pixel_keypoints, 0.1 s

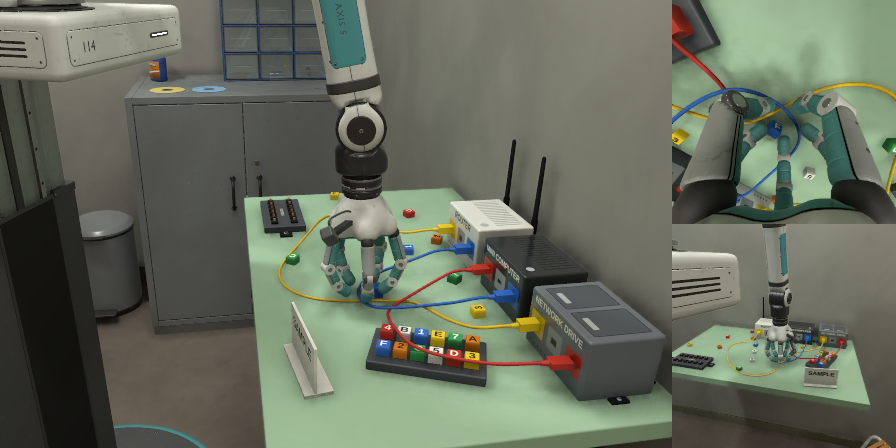R 43 93 931, 3 93 37, -10 -37 93, 45, tips 0 -31 147, 28 -9 146, 18 25 146, -18 24 146, -28 -9 146. Base. Camera 472, 1 -92 -39

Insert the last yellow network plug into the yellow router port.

R525488503530610501524579505i500500500m500500500r500500500l500500500 B500500500
